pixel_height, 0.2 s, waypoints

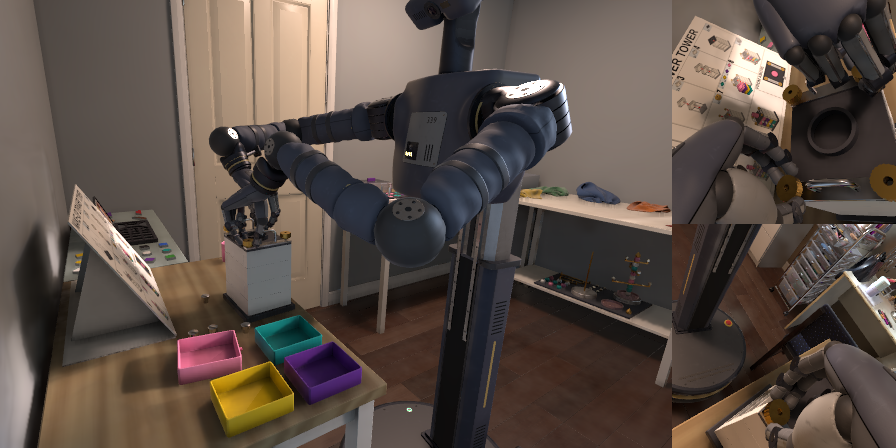R -178 246 908, -1 100 0, 89 1 -46, 19, tips 13 30 124, 24 64 125, 6 64 124, -10 40 63, -21 39 57. L -179 247 761, 1 100 -1, 89 -1 -46, 19, tips 17 -30 124, 24 -64 125, 6 -65 125, -10 -40 63, -21 -39 56. Base. Camera 437, 1 26 97, 100 -3 0

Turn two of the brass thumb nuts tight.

R262221190499554499485t502506499i500499500m500499500r500500497l500500498 L248239189501553500485t499495499i499502500m500501500r500500498l500499499 B500500500
